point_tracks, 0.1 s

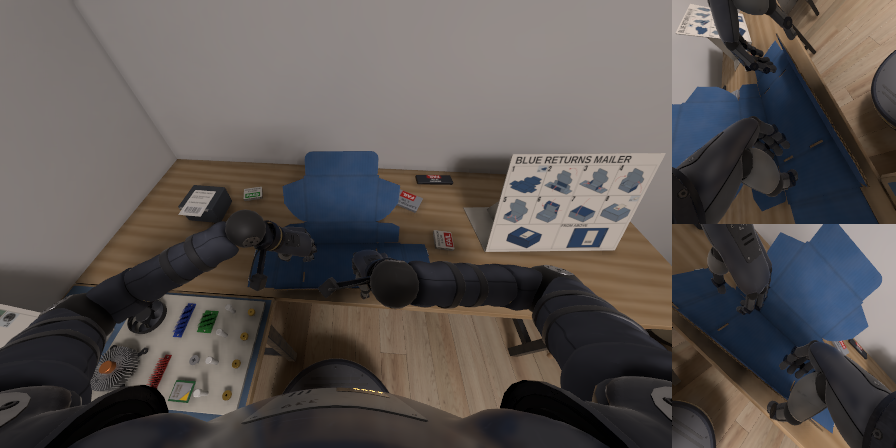R 62 145 559, 1 66 75, -13 -74 66, 52, tips 15 14 124, 21 80 126, 4 81 125, -12 80 121, -27 77 109. L -112 95 629, -21 40 89, -97 5 -25, 32, tips 15 -24 124, 22 -73 126, 4 -70 125, -12 -70 122, -28 -72 109. Base. Head -1 52. Camera 629, 0 -61 -79
0: (364.4, 254.0, 0.469)
1: (363.1, 294.6, 0.535)
2: (357.2, 268.4, 0.582)
3: (0.015, 0.014, 0.124)
4: (0.021, 0.080, 0.126)
5: (0.004, 0.081, 0.125)
6: (-0.012, 0.080, 0.121)
7: (-0.027, 0.077, 0.109)
10: (297.8, 243.2, 0.521)
11: (285.7, 257.5, 0.622)
12: (304.4, 255.9, 0.635)
13: (0.015, -0.024, 0.124)
14: (0.022, -0.073, 0.126)
15: (0.004, -0.070, 0.125)
16: (-0.012, -0.070, 0.122)
17: (-0.028, -0.072, 0.109)
base: (0.000, 0.000, 0.000)
head: (-0.010, 0.911)

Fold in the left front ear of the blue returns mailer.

0: (364.5, 254.0, 0.470)
1: (362.6, 292.1, 0.540)
2: (357.8, 270.6, 0.579)
3: (0.015, 0.022, 0.123)
4: (0.021, 0.075, 0.125)
5: (0.004, 0.079, 0.124)
6: (-0.012, 0.076, 0.121)
7: (-0.028, 0.077, 0.109)
10: (277.4, 250.7, 0.495)
11: (268.5, 266.4, 0.594)
12: (288.0, 264.5, 0.606)
14: (0.021, -0.070, 0.125)
15: (0.004, -0.069, 0.125)
16: (-0.012, -0.069, 0.122)
head: (-0.009, 0.911)
